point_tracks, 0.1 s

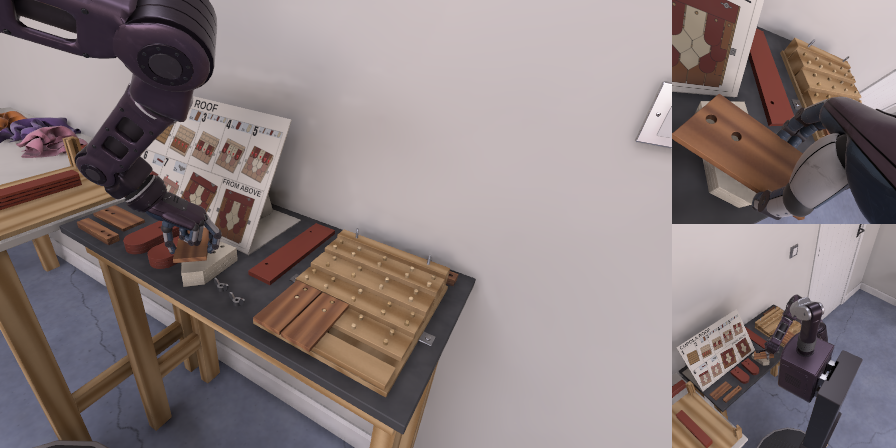R -263 42 685, -7 85 52, 97 -6 23, 51, tips 12 8 105, 20 71 105, 6 71 105, -9 35 47, -18 35 43. Base. Camera 475, 6 -86 -50
0: (181.7, 186.7, 0.622)
1: (170.3, 247.3, 0.676)
2: (211.3, 244.5, 0.693)
3: (0.012, 0.008, 0.105)
4: (0.020, 0.071, 0.105)
5: (0.006, 0.071, 0.105)
6: (-0.009, 0.035, 0.047)
7: (-0.018, 0.035, 0.043)
base: (0.000, 0.000, 0.000)

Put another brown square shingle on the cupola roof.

0: (203.6, 196.5, 0.597)
1: (195.2, 257.7, 0.655)
2: (228.2, 257.4, 0.662)
3: (0.013, 0.020, 0.104)
4: (0.019, 0.064, 0.105)
5: (0.005, 0.065, 0.104)
7: (-0.018, 0.035, 0.042)
